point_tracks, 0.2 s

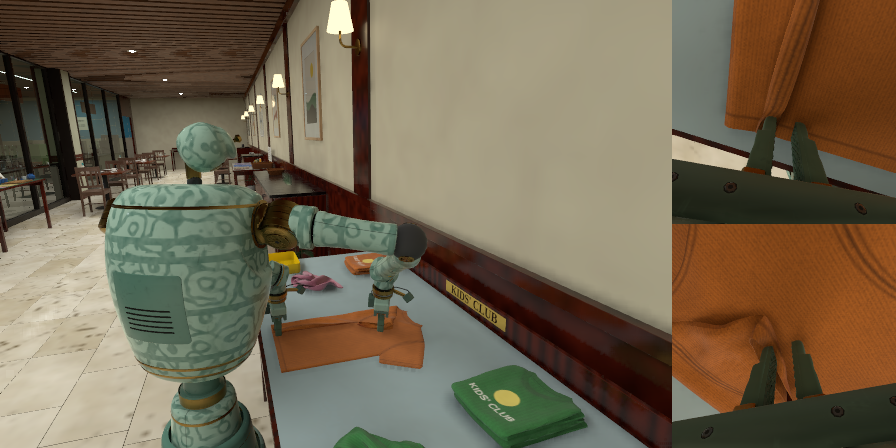R 149 338 1309, -1 92 38, -17 38 -91, 18. L -192 350 1301, -2 92 38, 27 37 -89, 18. Base. Camera 659, -3 -97 -23
0: (381.8, 293.8, 1.263)
1: (380.1, 321.1, 1.326)
2: (379.4, 328.0, 1.292)
10: (275.6, 297.9, 1.256)
11: (277.7, 332.3, 1.285)
12: (276.2, 325.3, 1.318)
base: (0.000, 0.000, 0.000)

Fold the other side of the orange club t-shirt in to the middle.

0: (379.7, 294.1, 1.259)
1: (379.3, 323.7, 1.313)
2: (378.5, 329.9, 1.278)
10: (275.6, 298.1, 1.251)
11: (278.1, 334.0, 1.271)
12: (276.6, 327.8, 1.305)
